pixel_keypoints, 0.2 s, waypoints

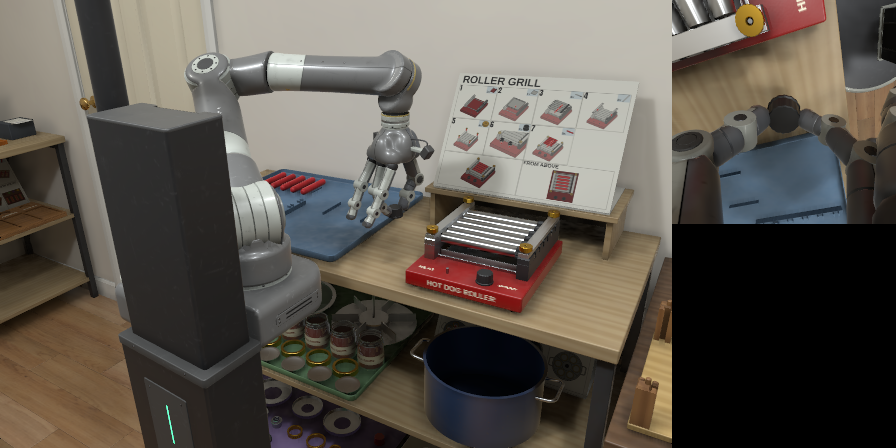R 130 -44 1291, 4 92 40, -80 27 -54, 25, tips 0 -25 175, 30 103 173, 0 23 177, -30 98 175. Base. Camera 620, -5 -92 -39

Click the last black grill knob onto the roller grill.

R578397464583475461572480468t500522491i500506496m500465483r500500500 B500500500
